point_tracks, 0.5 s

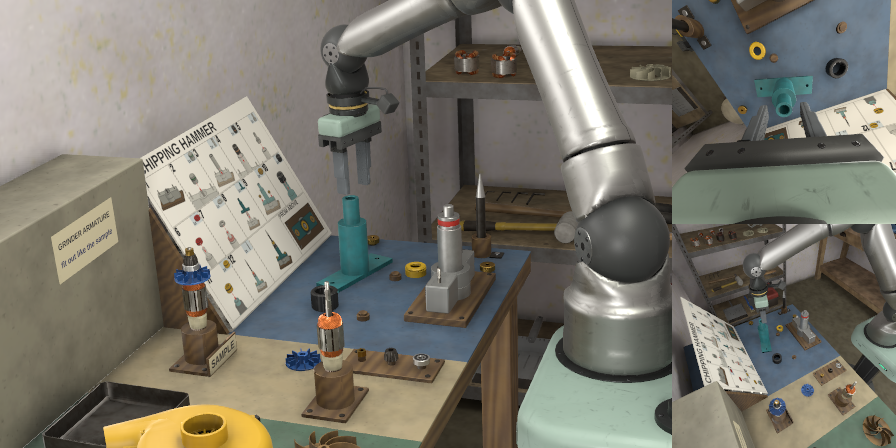R 30 -70 1861, 7 94 34, -61 31 -73, 46. Camera 757, -7 -93 -35
0: (347.9, 110.8, 1.820)
1: (364.6, 175.4, 1.885)
2: (340.8, 186.6, 1.838)

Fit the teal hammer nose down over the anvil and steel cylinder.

0: (342.9, 112.0, 1.827)
1: (359.8, 176.1, 1.892)
2: (335.4, 187.4, 1.845)
